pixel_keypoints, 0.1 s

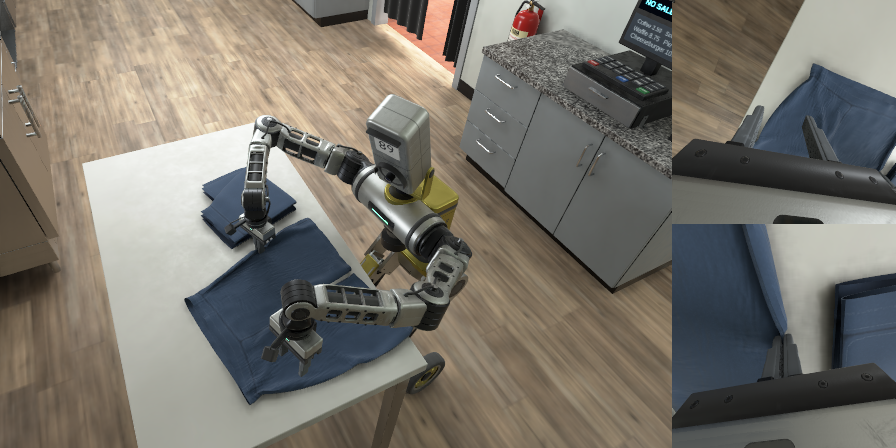R -239 76 1477, -3 70 72, -74 -50 45, 2. L -92 294 1016, -11 73 67, -70 -54 47, 55. Base. Camera 1937, 3 -70 -72

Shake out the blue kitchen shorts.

R419494501425536502422533499
